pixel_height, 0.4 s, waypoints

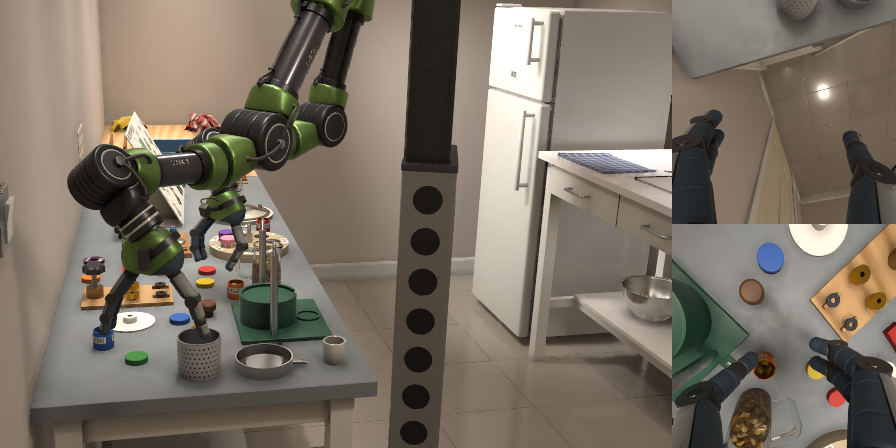R -242 568 1673, -19 98 -7, -90 -14 41, 55, tips 0 -37 146, 12 36 147, -12 36 147. L -254 493 1132, 0 100 0, 99 0 -13, 126, tips 0 75 145, 12 -74 147, -12 -74 147. Base. Camera 665, 1 28 96, 100 -3 0

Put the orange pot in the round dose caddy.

R234266070507524478501t500500500i500500500m500500500 L155325172500500500500 B500500500
